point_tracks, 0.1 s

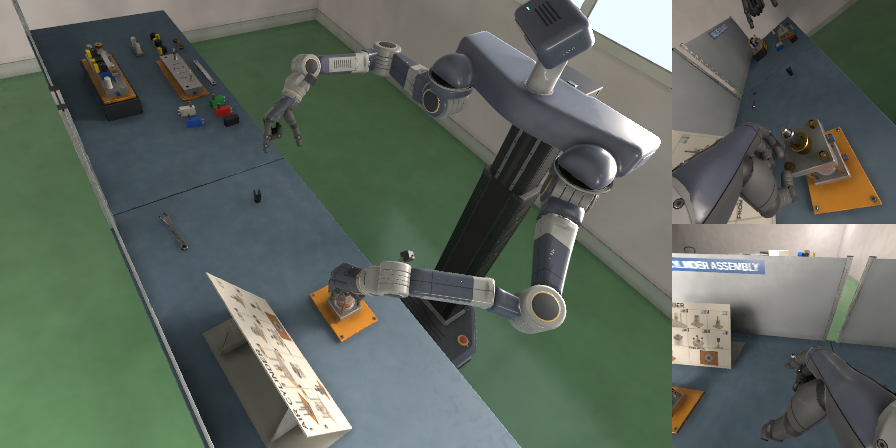R -155 -228 1264, 14 94 30, -91 24 -34, 60, tips 15 -3 125, 15 99 126, 6 44 74, -10 40 66, -21 39 59. L 27 176 1126, -12 64 76, 73 58 -37, 9, tips 18 -30 106, 18 -65 108, 7 -43 74, -10 -40 66, -21 -39 60. Base. Camera 1122, 11 -64 -76
0: (274.0, 102.0, 1.228)
1: (294.4, 142.0, 1.278)
2: (268.3, 147.0, 1.250)
3: (0.015, -0.003, 0.125)
4: (0.015, 0.099, 0.126)
5: (0.006, 0.044, 0.074)
6: (-0.010, 0.040, 0.066)
7: (-0.021, 0.039, 0.059)
10: (352.1, 264.8, 1.034)
11: (349.5, 294.8, 1.120)
12: (341.2, 287.5, 1.131)
13: (0.018, -0.030, 0.106)
14: (0.018, -0.065, 0.108)
15: (0.007, -0.043, 0.074)
16: (-0.010, -0.040, 0.066)
17: (-0.021, -0.039, 0.060)
base: (0.000, 0.000, 0.000)

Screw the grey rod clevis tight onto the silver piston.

0: (269.4, 113.2, 1.254)
1: (285.1, 151.9, 1.315)
2: (264.1, 155.6, 1.293)
3: (0.015, 0.008, 0.125)
4: (0.015, 0.087, 0.126)
5: (0.006, 0.043, 0.073)
6: (-0.010, 0.040, 0.065)
10: (359.5, 266.2, 1.001)
11: (358.2, 295.1, 1.090)
12: (348.6, 288.4, 1.100)
13: (0.018, -0.029, 0.107)
